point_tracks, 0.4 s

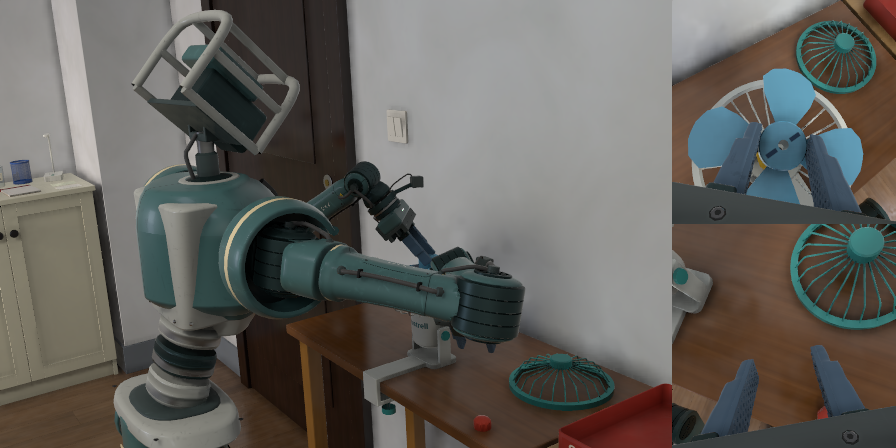R 259 220 1453, 31 69 65, 88 6 -47, 46. L 190 65 1647, 65 75 8, -24 30 -92, 39. Base. Camera 717, -7 -97 -25
0: (462.3, 301.1, 1.375)
1: (458.1, 339.6, 1.469)
2: (492.7, 344.3, 1.438)
10: (388.8, 210.7, 1.638)
11: (424.0, 258.8, 1.620)
12: (427.7, 249.3, 1.674)
base: (0.000, 0.000, 0.000)

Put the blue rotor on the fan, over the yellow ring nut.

0: (462.3, 301.2, 1.375)
1: (458.1, 339.7, 1.469)
2: (492.7, 344.3, 1.438)
10: (388.8, 212.2, 1.639)
11: (423.9, 260.0, 1.623)
12: (427.6, 251.3, 1.672)
